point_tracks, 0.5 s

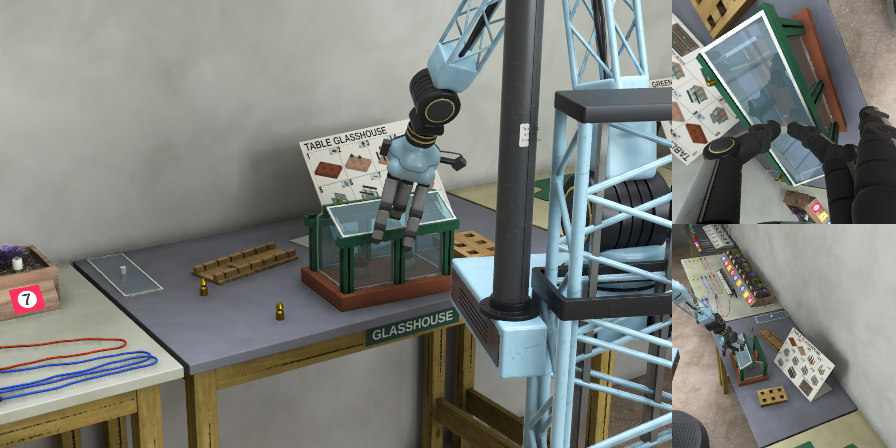R 121 -38 2073, -22 70 68, -10 67 -73, 7, tips 0 -16 175, 30 105 172, 0 14 178, -30 100 175. Base. Camera 792, -1 -95 -31
0: (410.9, 159.5, 1.991)
1: (395.4, 199.6, 2.083)
2: (394.6, 208.4, 2.063)
3: (0.000, -0.016, 0.175)
4: (0.030, 0.105, 0.172)
5: (0.000, 0.014, 0.178)
6: (-0.030, 0.100, 0.175)
base: (0.000, 0.000, 0.000)

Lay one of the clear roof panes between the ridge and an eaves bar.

0: (411.1, 163.1, 1.994)
1: (395.4, 204.1, 2.083)
2: (394.8, 210.7, 2.068)
3: (0.000, 0.000, 0.168)
5: (0.000, -0.014, 0.163)
6: (-0.030, 0.099, 0.175)
